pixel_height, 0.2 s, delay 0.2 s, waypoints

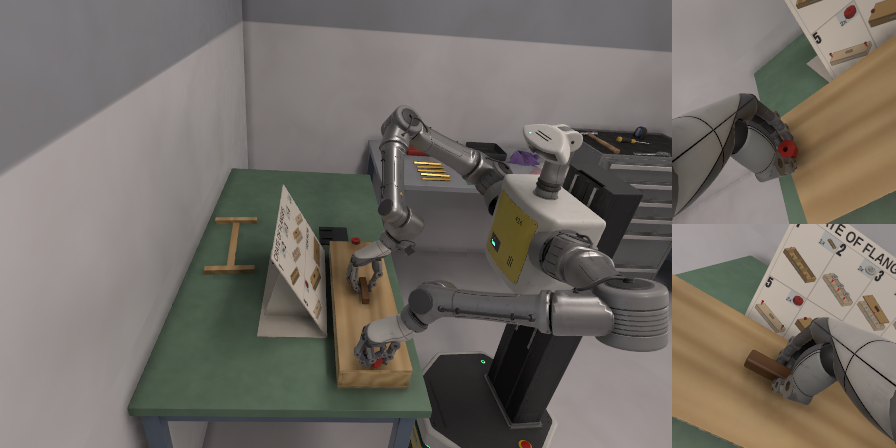R 136 784 972, 0 99 -14, -100 -1 -5, 16, tips 16 34 134, 25 65 135, 7 66 135, -11 66 130. L 150 778 700, 0 100 0, 100 0 4, 24, tips 15 -30 134, 26 -69 136, 7 -70 135, -11 -47 60. Base. Camera 866, 4 51 86, 100 -7 0

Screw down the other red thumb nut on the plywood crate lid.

R363288078500499500485t494536485i497480492m499489496r500493498 L375358088500499500507t500504500i501495500m500496500r500500500 B500500500
